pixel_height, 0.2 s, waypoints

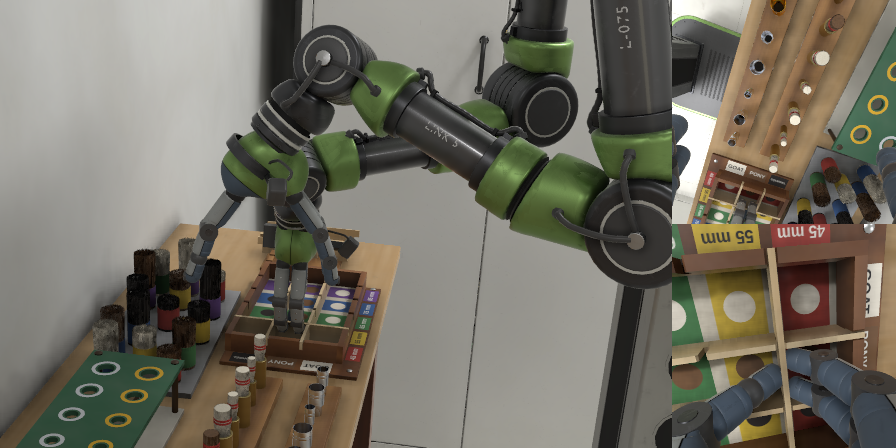R -28 641 1304, -2 99 -14, -16 -14 -98, 0, tips 0 -8 145, 12 8 146, -12 8 147. L -56 453 1043, 0 100 0, -99 0 -13, 126, tips 0 75 145, 12 -74 147, -12 -74 147. Base. Camera 675, 2 36 93, 100 -5 0

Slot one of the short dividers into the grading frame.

R292320032500500500503t500497500i500502500m500502500 L261268222500499500500 B500500500
